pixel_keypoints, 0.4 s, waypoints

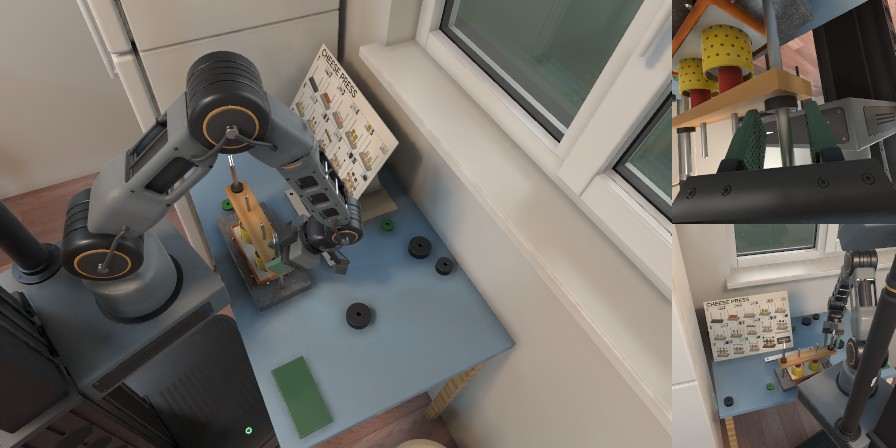R -123 69 932, -73 39 56, -1 81 -59, 41. Base. Camera 965, 3 -59 -81

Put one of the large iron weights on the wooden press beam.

R489502478450521482448559482 B500500500
